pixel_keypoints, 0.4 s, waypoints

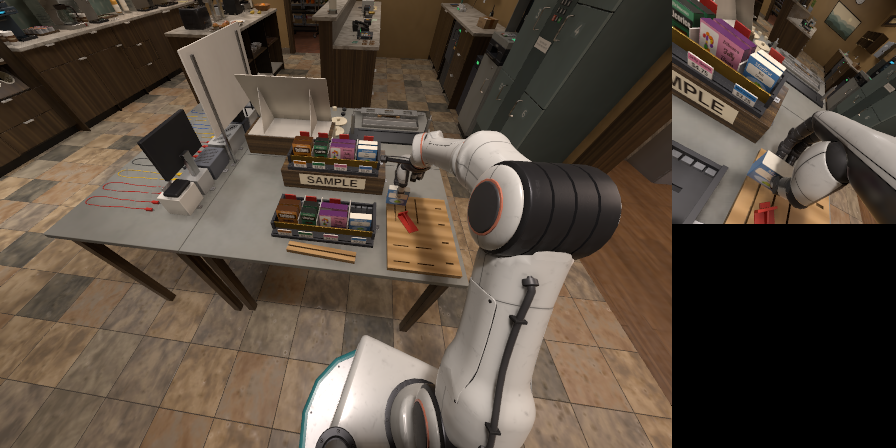R 254 -138 892, -1 65 76, 19 -74 64, 22, tips 22 46 176, 34 90 177, 9 89 178, -14 59 80, -31 59 73. Base. Camera 712, 0 -63 -77

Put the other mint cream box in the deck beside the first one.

R552402454545448453545442446t502520494i499491497m499490496r499502499l500500500 B500500500
